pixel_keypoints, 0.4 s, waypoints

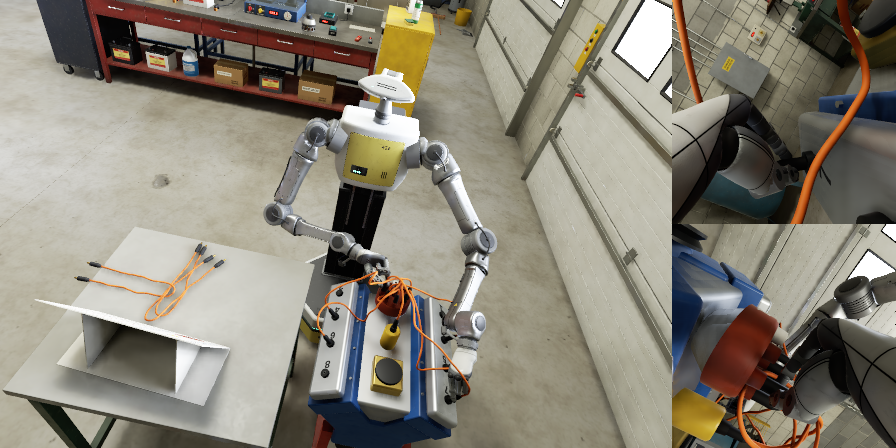R 177 220 1447, 28 74 -61, 95 -11 30, 1, tips 16 38 134, 17 62 135, 7 48 68, -11 47 60. L 376 540 1238, 0 98 18, 48 -16 86, 1, tips 17 -39 134, 17 -63 136, 7 -48 67, -11 -47 60. Base. Camera 1200, 14 -73 -66

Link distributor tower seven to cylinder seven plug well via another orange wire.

R536549499545588500548588498t504530487i506470485m500499500r500499500 L620702499618752495618755502t505464483i507537480m500500501r500500500 B500501500
